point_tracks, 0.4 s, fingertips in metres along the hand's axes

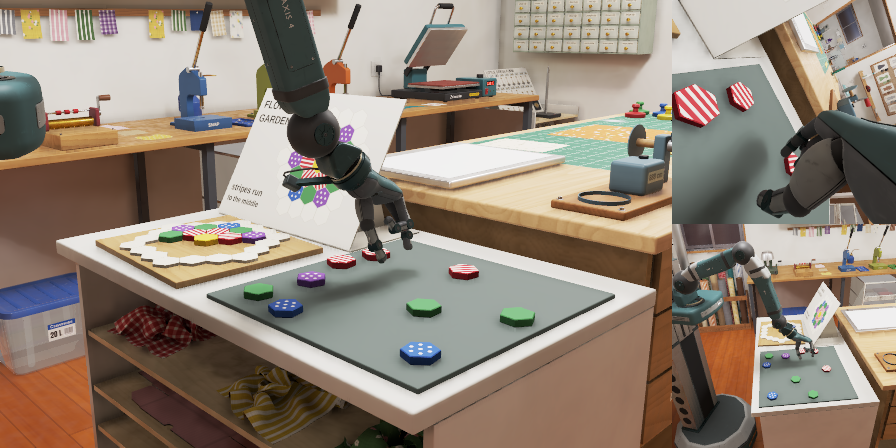R 91 37 1183, 29 95 9, 66 -26 71, 33, tips 15 14 124, 15 80 125, 6 43 74. Base. Camera 399, -1 -97 -25
0: (371.5, 173.6, 1.172)
1: (382.9, 251.6, 1.164)
2: (403.1, 242.1, 1.201)
3 thumb: (0.015, 0.014, 0.124)
4 index: (0.015, 0.080, 0.125)
5 middle: (0.006, 0.043, 0.074)
base: (0.000, 0.000, 0.000)

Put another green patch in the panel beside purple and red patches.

0: (424.2, 183.1, 1.107)
1: (436.9, 265.6, 1.090)
2: (459.2, 256.3, 1.125)
3 thumb: (0.015, 0.013, 0.124)
